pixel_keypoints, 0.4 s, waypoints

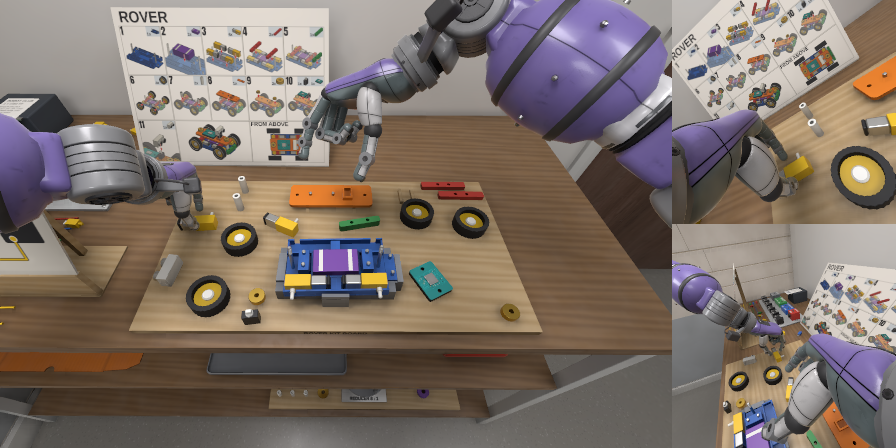R -6 -85 411, -31 92 24, -81 -39 43, 52, tips 15 1 124, 15 92 125, 7 44 75, -10 41 66. L -246 -18 545, -2 64 77, 10 77 -63, 15, tips 15 -26 124, 15 -68 125, 7 -43 72, -10 -41 64. Base. Head 0 50. Camera 1255, 0 -64 -77

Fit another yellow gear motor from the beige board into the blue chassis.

R537235527515365424474347439t500500500i500499500m500500500r500500499 L328391476355489476359464483t500502501i500499500m500500501r500500502 B500500500
